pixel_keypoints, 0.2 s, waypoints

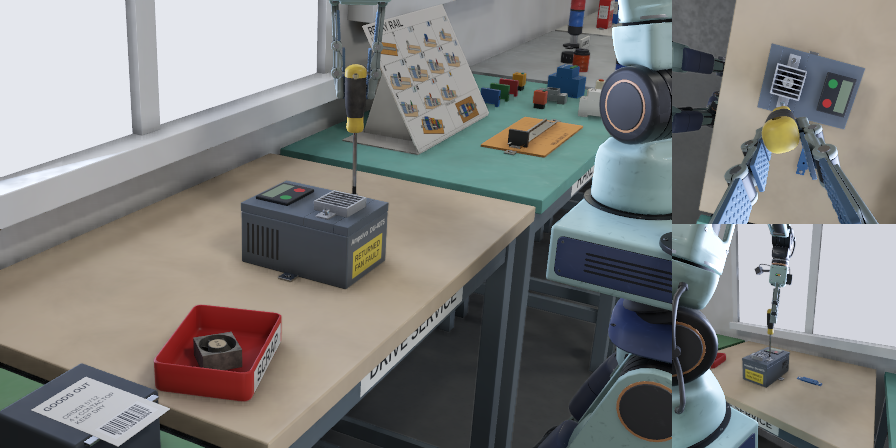R 30 -211 1396, -3 96 28, -100 -3 0, 31. Base. Camera 593, 3 -93 -36

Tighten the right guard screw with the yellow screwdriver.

R526173499534296493509291507 B500500500
